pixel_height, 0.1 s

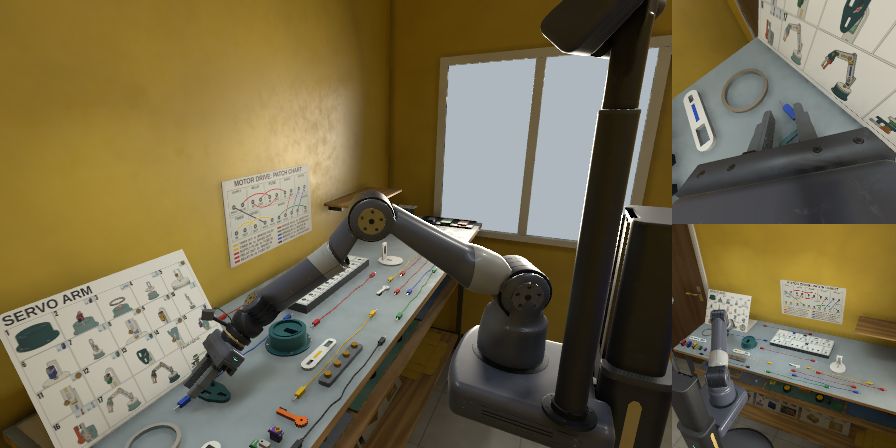R -332 566 713, -65 61 -45, -56 1 83, 30. Base. Camera 606, -1 27 96, 100 3 0

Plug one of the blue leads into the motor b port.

R186390030500490500500 B500500500
